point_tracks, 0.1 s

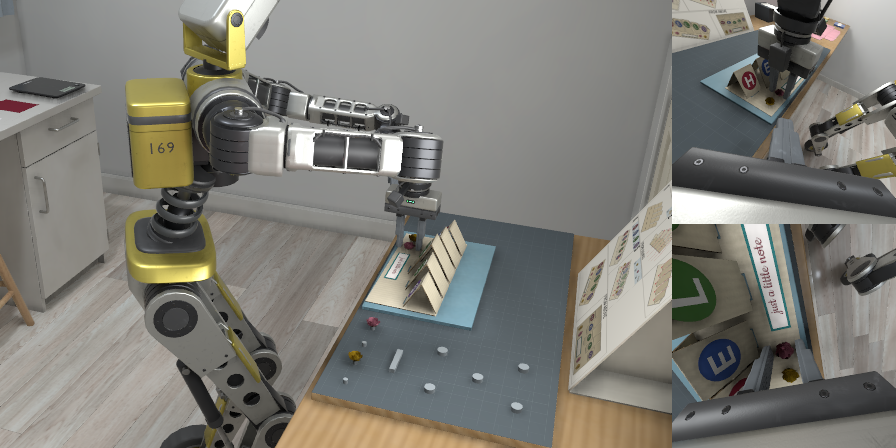R 159 40 1692, -4 90 43, -94 -17 28, 32. L 136 -87 1798, 5 81 -58, -100 0 -8, 0. Base. Camera 817, 3 -90 -44
0: (413.0, 190.4, 1.640)
1: (420.1, 243.5, 1.685)
2: (397.0, 239.2, 1.700)
10: (389.4, 146.0, 1.868)
11: (389.9, 185.3, 1.798)
12: (398.5, 185.4, 1.799)
base: (0.000, 0.000, 0.000)

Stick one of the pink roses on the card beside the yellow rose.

0: (413.4, 185.6, 1.636)
1: (420.5, 238.9, 1.680)
2: (397.3, 234.7, 1.695)
10: (389.3, 146.0, 1.868)
11: (389.8, 185.4, 1.797)
12: (398.5, 185.4, 1.799)
